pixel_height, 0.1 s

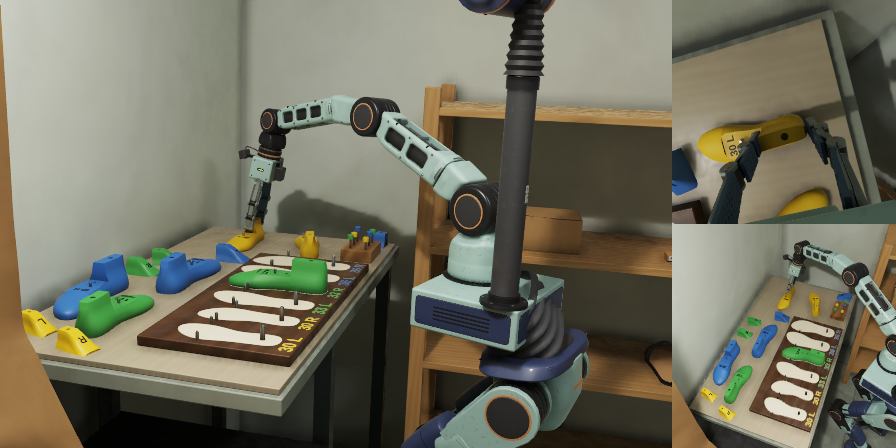R -209 438 1980, -20 98 5, 26 0 97, 67. Base. Camera 507, 1 22 98, 100 -3 0

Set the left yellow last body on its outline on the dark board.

R254212090500502500490 B500500500
